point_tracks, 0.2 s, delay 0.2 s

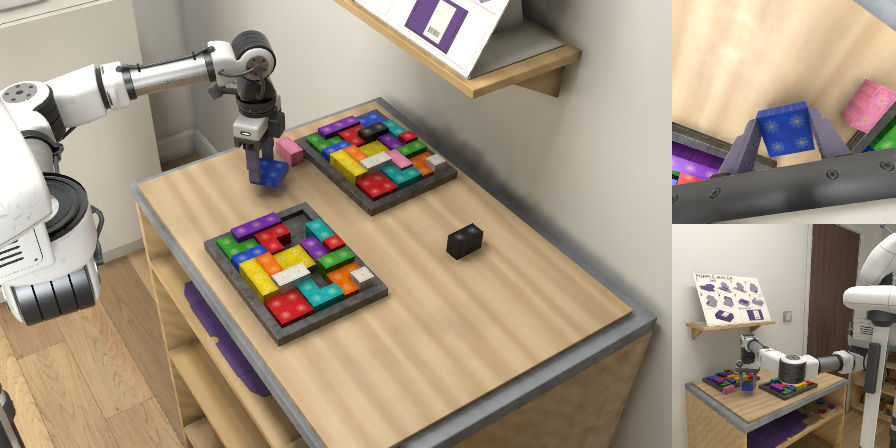R -135 -107 1480, 0 75 66, 29 -63 72, 54. Base. Camera 953, 0 -76 -65
0: (256.2, 108.1, 1.401)
1: (252.9, 175.9, 1.454)
2: (267.6, 152.3, 1.507)
base: (0.000, 0.000, 0.000)

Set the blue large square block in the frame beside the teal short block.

0: (264.7, 110.0, 1.354)
1: (267.2, 178.8, 1.409)
2: (269.7, 157.0, 1.457)
